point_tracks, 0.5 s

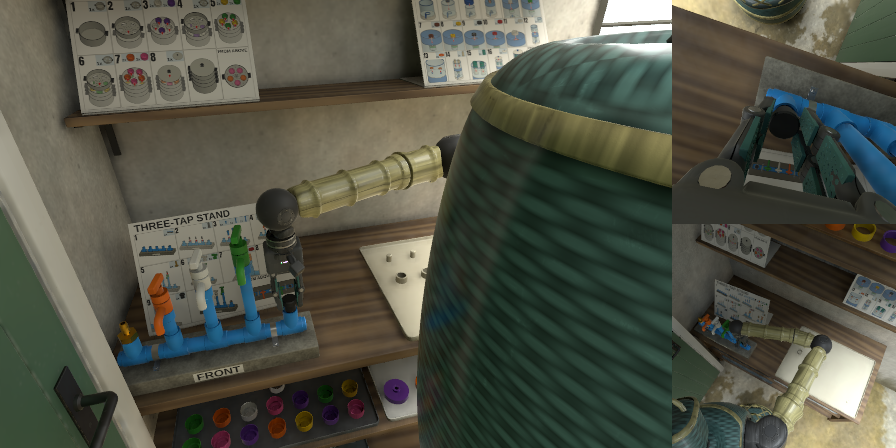R -112 170 880, 4 87 50, -97 15 -19, 32. Base. Camera 722, -4 -87 -48
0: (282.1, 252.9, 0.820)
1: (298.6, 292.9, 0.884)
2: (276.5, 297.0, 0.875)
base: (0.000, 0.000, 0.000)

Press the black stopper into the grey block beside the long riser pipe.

0: (282.9, 260.8, 0.829)
1: (297.1, 300.1, 0.894)
2: (279.3, 303.5, 0.886)
